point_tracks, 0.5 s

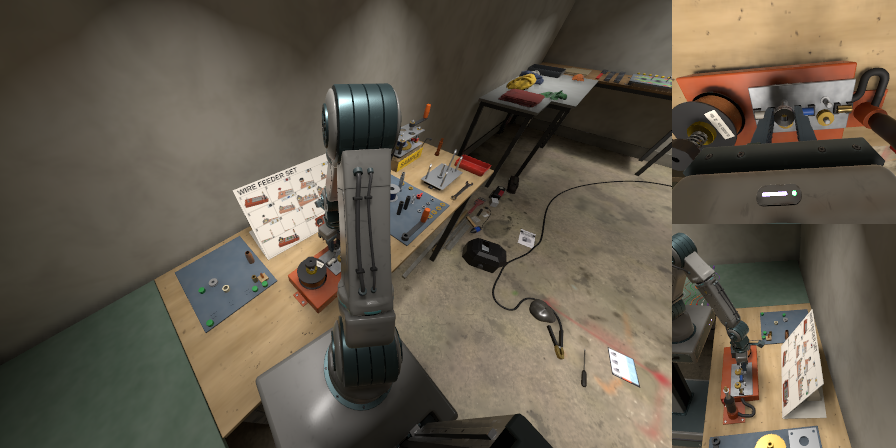R -4 77 822, 0 68 73, 72 -50 47, 28. Base. Camera 765, 0 -68 -73
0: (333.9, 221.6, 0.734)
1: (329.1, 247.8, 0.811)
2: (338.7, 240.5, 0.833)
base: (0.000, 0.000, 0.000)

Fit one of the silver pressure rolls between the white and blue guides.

0: (333.8, 223.1, 0.740)
1: (330.5, 247.8, 0.819)
2: (337.3, 242.7, 0.835)
